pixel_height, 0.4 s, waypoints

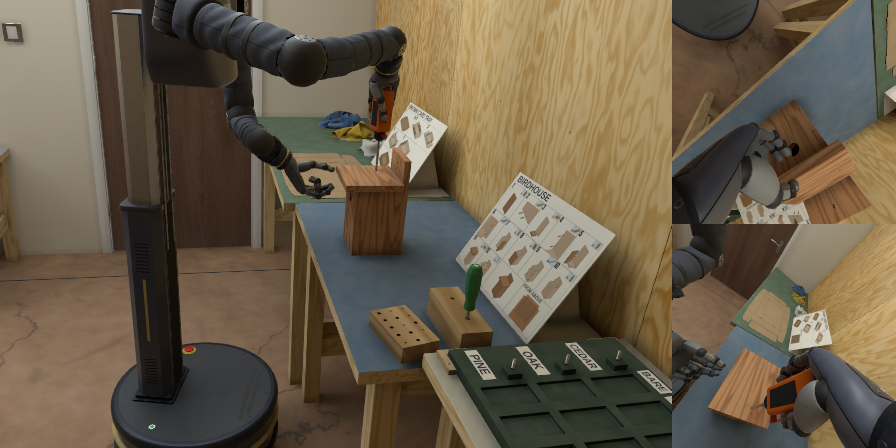R 122 322 1494, 3 100 1, -3 -1 100, 33, tips -4 20 122, 22 64 124, 5 73 125, -12 77 122, -28 88 110. L 11 514 1542, 98 1 20, 1 -100 0, 34, tips 15 -22 124, 24 -71 125, 6 -71 125, -10 -40 66, -22 -40 59. Base. Camera 723, 2 39 92, 100 -6 0

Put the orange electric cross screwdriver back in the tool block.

R394141358500555499485t508536489i499486495m499490497r501494499l500501500 L328177208t500501500m499500500r500500500l500500500
